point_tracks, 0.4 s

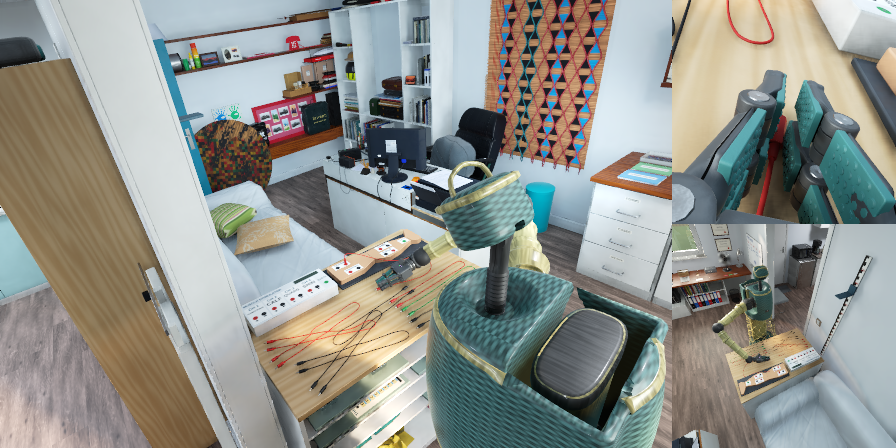R 211 277 1747, -84 53 -12, -38 -41 83, 11. Base. Camera 1954, -13 -87 -48
0: (401.8, 268.6, 1.761)
1: (382.2, 284.6, 1.734)
2: (379.0, 281.0, 1.760)
base: (0.000, 0.000, 0.000)

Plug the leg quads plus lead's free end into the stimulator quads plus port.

0: (401.3, 266.5, 1.720)
1: (379.8, 281.9, 1.715)
2: (378.3, 279.4, 1.733)
